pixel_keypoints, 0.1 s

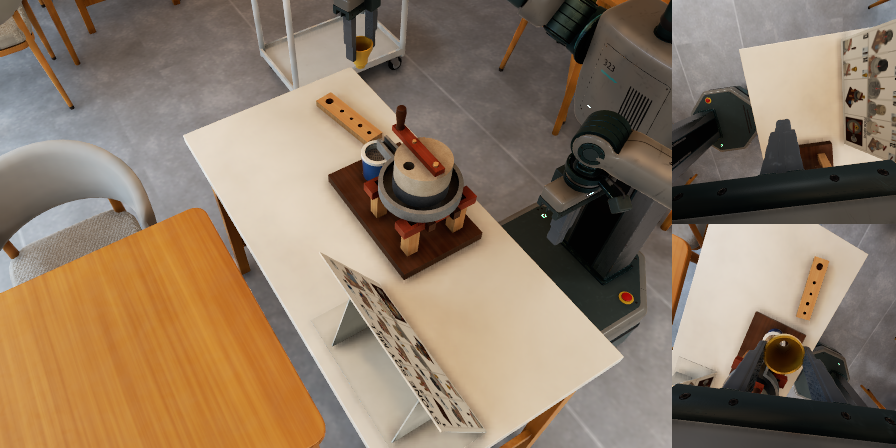R 58 -415 1376, 4 58 81, 67 -61 41, 57. L 418 22 1107, 4 59 81, -87 42 -27, 0. Base. Camera 1258, -4 -59 -81

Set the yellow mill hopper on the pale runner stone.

R539185445530268449547245448 L736457500 B500500500
